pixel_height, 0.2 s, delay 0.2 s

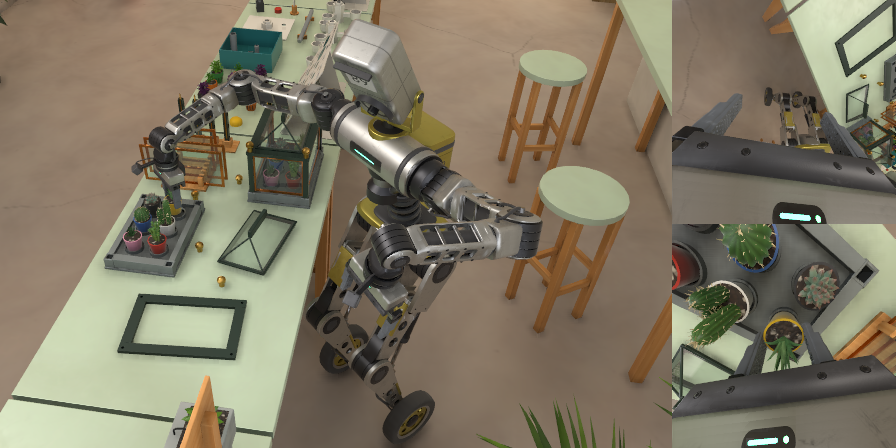R -439 1226 1497, 0 100 0, -60 0 80, 50. L 88 933 829, -16 97 20, -59 -26 77, 110. Base. Camera 1315, 2 66 75, 100 -4 0

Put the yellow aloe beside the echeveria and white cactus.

R174199085500500500490 L364307382 B500500500
